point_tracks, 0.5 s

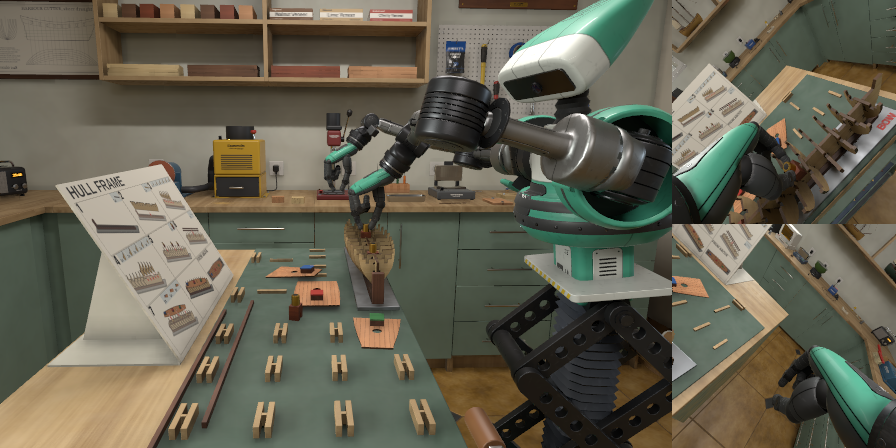R 5 -115 1418, 0 98 20, -98 4 -21, 4, tips 15 33 124, 16 61 125, 6 44 74, -10 40 66, -21 39 60. L 69 1 1076, -1 98 19, 98 4 -19, 4, tips 15 -33 124, 16 -58 125, 7 -45 63, -10 -43 56, -22 -41 51. Base. Camera 335, 1 -98 -19
0: (336.7, 146.5, 1.394)
1: (340.4, 185.8, 1.421)
2: (332.8, 186.0, 1.416)
3: (0.015, 0.033, 0.124)
4: (0.016, 0.061, 0.125)
5: (0.006, 0.044, 0.074)
6: (-0.010, 0.040, 0.066)
7: (-0.021, 0.039, 0.060)
10: (365.4, 171.9, 1.054)
11: (369.3, 223.5, 1.074)
12: (359.3, 223.1, 1.078)
13: (0.015, -0.033, 0.124)
14: (0.016, -0.058, 0.125)
15: (0.007, -0.045, 0.063)
16: (-0.010, -0.043, 0.056)
17: (-0.022, -0.041, 0.051)
base: (0.000, 0.000, 0.000)

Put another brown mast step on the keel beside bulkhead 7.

0: (336.7, 146.5, 1.394)
1: (340.4, 185.8, 1.420)
2: (332.8, 186.0, 1.415)
6: (-0.010, 0.040, 0.065)
10: (365.3, 177.4, 1.056)
11: (368.5, 228.7, 1.076)
12: (359.9, 228.3, 1.080)
13: (0.016, -0.043, 0.121)
14: (0.018, -0.048, 0.122)
16: (-0.010, -0.043, 0.055)
17: (-0.021, -0.041, 0.052)
